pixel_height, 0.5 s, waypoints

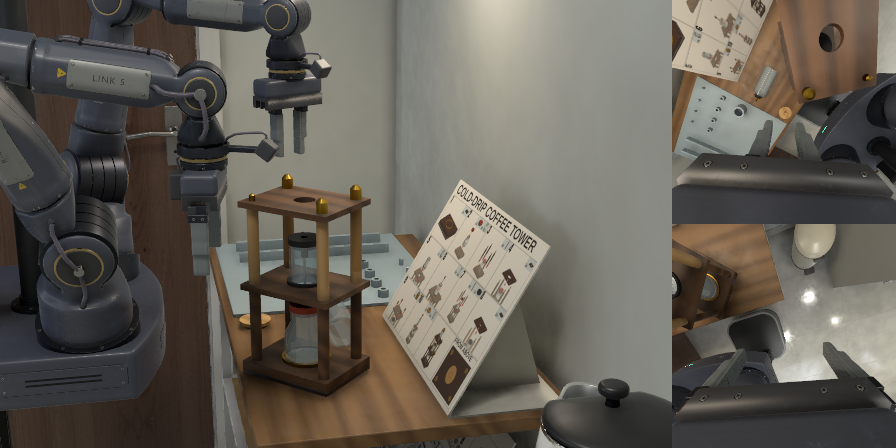R -178 419 1285, 0 100 0, -1 0 -100, 110. L -84 355 1661, 0 100 0, -80 0 -60, 32. Base. Camera 712, 0 28 96, 100 1 0

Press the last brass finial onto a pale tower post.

R207251293500500500500 L293157296500496501504 B500500500
